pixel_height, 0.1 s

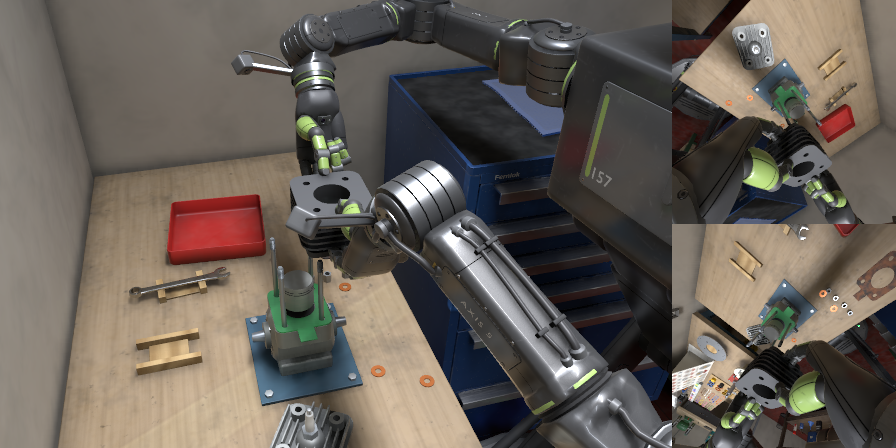R -18 422 722, 25 10 -96, -7 99 8, 43, tips 16 41 120, 24 100 126, 6 99 126, -10 43 56, -22 42 51. L 7 423 620, -26 12 96, 2 -99 13, 43, tips 16 -41 120, 24 -99 126, 6 -98 125, -10 -43 56, -22 -42 51. Base. Camera 706, 0 57 82, 100 0 0

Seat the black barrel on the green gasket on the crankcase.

R300175285500500500485t501512495i499485502m500486499r500500499l500500500 L317216285500500501486t501489495i499514502m500514500r500500500l501500500 B500500500
